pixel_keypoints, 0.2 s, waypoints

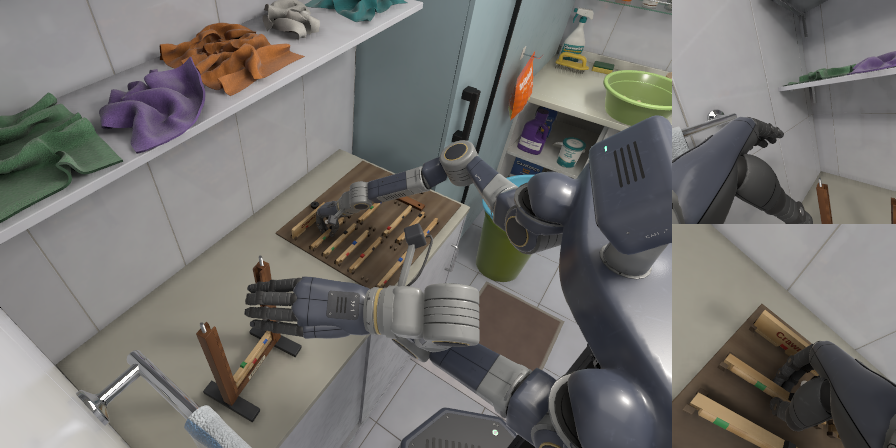R -27 24 1462, 0 71 70, -79 -43 43, 10, tips 16 32 124, 24 57 125, 7 57 125, -10 40 60, -21 40 55. L -67 110 644, -55 20 81, 83 23 50, 96, tips 15 12 123, 21 -106 124, 4 -106 125, -13 -107 122, -28 -104 102. Base. Camera 1852, 0 -71 -70

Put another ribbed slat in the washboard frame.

R491466493494508494489504491t500510497i499495498m499494498r500500498l500500499 L498602499487618500418601499 B500500500
